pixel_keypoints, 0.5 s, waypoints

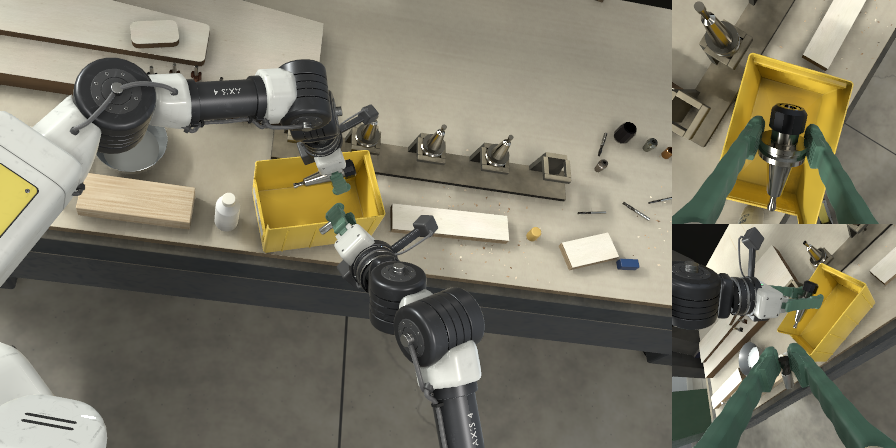R 8 -9 1175, -29 -42 86, 64 58 50, 10. L 0 -96 1416, 15 31 94, 31 89 -34, 44. Camera 1397, 18 -41 -89

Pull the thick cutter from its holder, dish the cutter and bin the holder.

R528541500500485502508496498 L480424562494477558486438556
